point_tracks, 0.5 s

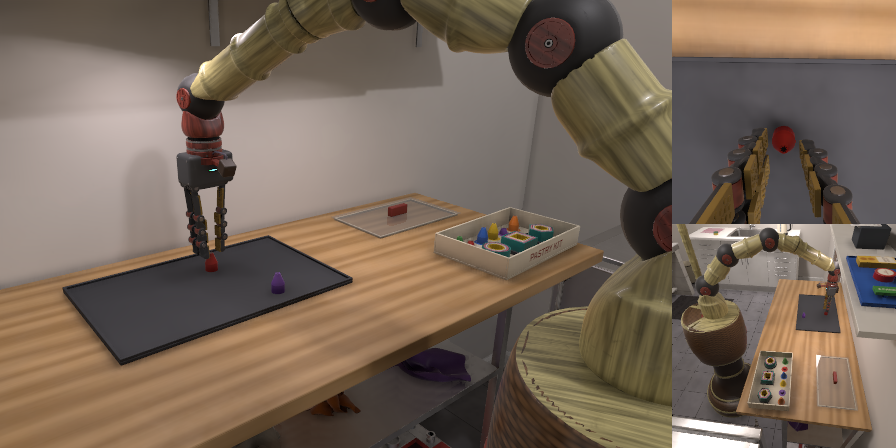R -243 37 1034, -2 94 33, 73 -21 65, 29. Base. Camera 446, 2 -94 -33
0: (205.5, 182.2, 0.994)
1: (198.1, 245.4, 1.018)
2: (220.2, 239.4, 1.050)
base: (0.000, 0.000, 0.000)

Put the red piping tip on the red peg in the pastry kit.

0: (206.4, 196.8, 1.003)
1: (202.8, 258.0, 1.032)
2: (217.5, 253.7, 1.054)
